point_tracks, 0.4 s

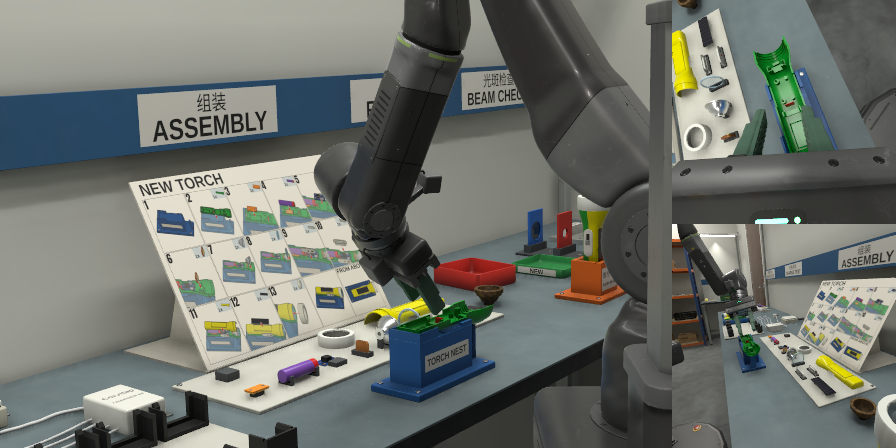R 117 97 1359, 44 67 60, 56 32 -77, 38. Base. Camera 1240, -4 -99 -16
0: (385.7, 236.6, 1.288)
1: (409.5, 288.2, 1.382)
2: (436.7, 304.5, 1.337)
base: (0.000, 0.000, 0.000)

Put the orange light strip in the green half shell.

0: (382.1, 225.3, 1.288)
1: (405.3, 281.3, 1.379)
2: (421.7, 304.2, 1.330)
